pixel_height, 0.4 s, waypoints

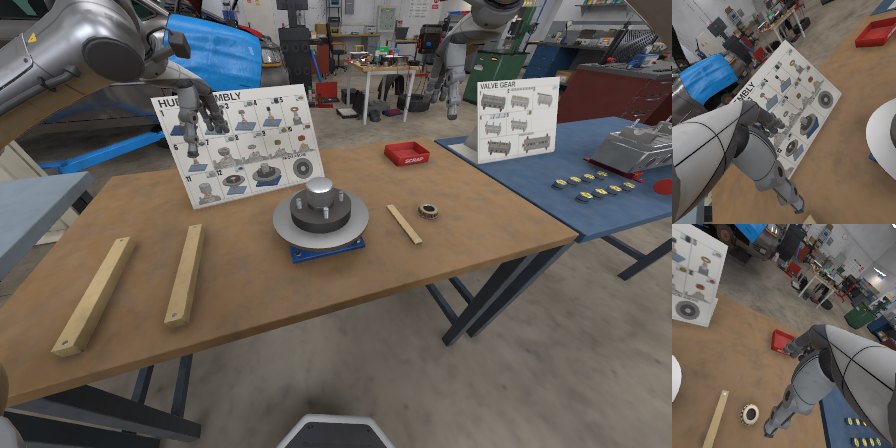R 213 126 510, 0 100 0, 3 0 100, 104, tips 9 -10 133, 25 112 135, 7 113 135, -11 113 131. L -269 185 480, 0 100 0, -3 0 -100, 104, tips 9 10 133, 25 -112 135, 6 -113 135, -11 -113 131. Base. Camera 415, 0 67 74, 100 0 0

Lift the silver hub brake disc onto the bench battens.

R439103288 L210136231 B515436596
